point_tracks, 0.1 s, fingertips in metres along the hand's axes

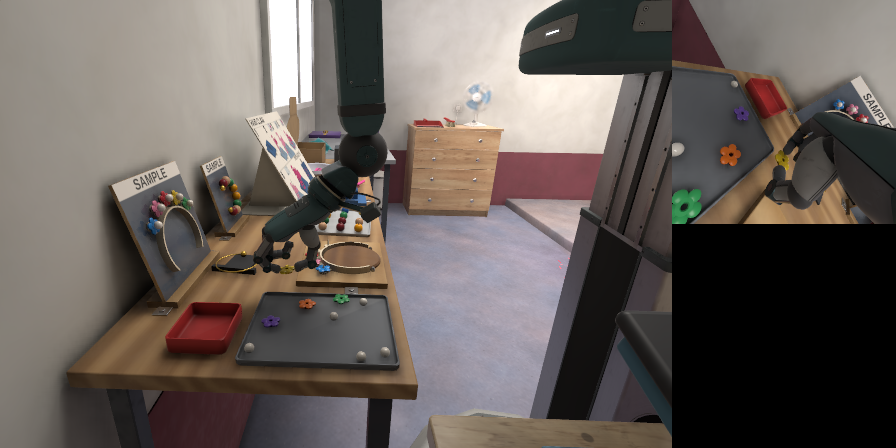R -84 82 615, -10 88 46, -96 4 -29, 12, tips 18 27 106, 18 64 108, 6 44 70. Base. Camera 327, 1 -94 -34
0: (288.7, 207.7, 0.559)
1: (294.7, 270.8, 0.619)
2: (276.1, 272.2, 0.610)
3 thumb: (0.018, 0.027, 0.106)
4 index: (0.018, 0.064, 0.108)
5 middle: (0.006, 0.044, 0.070)
base: (0.000, 0.000, 0.000)

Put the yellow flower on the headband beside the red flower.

0: (289.6, 203.0, 0.580)
1: (297.4, 267.0, 0.632)
2: (280.2, 267.6, 0.627)
3 thumb: (0.017, 0.028, 0.106)
4 index: (0.018, 0.062, 0.107)
